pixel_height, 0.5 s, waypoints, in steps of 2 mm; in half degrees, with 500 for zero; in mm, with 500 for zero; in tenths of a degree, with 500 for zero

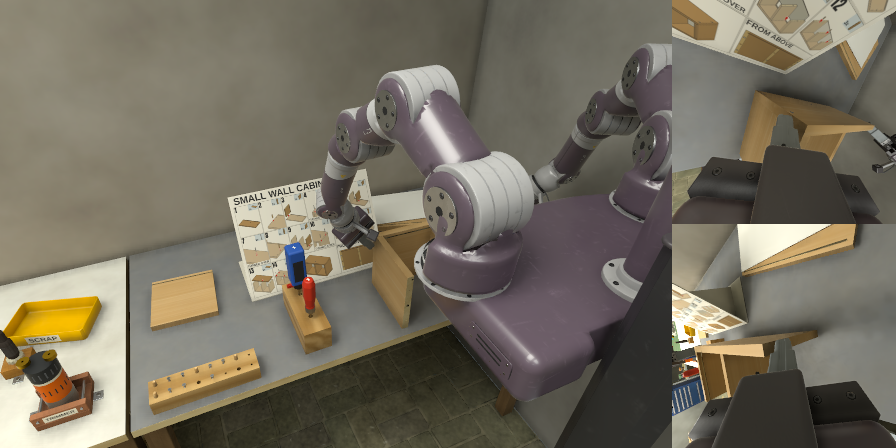R 457 695 1045, -65 74 18, 75 58 31, 0. L 77 695 905, 44 82 37, 72 -57 41, 0. Base. Camera 1659, -1 57 82, 100 2 0

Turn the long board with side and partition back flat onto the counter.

R507229480474501490500 L381262481518501506500 B500500500
